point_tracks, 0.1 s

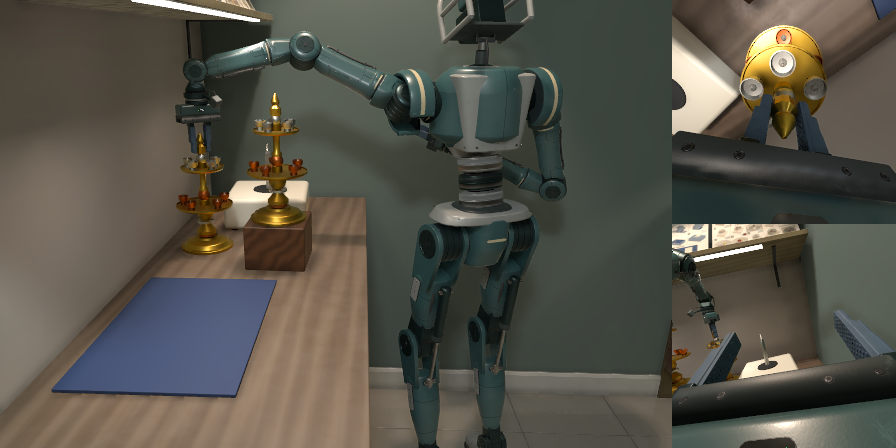R 250 -329 1878, -91 -41 4, 18 -31 93, 110. L -376 -211 1560, 0 95 31, -82 18 -55, 28. Base. Camera 577, 0 -95 -31
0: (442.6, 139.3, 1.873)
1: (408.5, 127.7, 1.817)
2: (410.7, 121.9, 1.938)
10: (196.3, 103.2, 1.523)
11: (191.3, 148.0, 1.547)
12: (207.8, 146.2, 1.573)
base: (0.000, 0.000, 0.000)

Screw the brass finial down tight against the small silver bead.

0: (442.5, 139.3, 1.873)
1: (408.4, 127.8, 1.817)
2: (410.6, 122.0, 1.938)
10: (196.4, 103.6, 1.523)
11: (193.1, 147.6, 1.558)
12: (206.2, 147.3, 1.563)
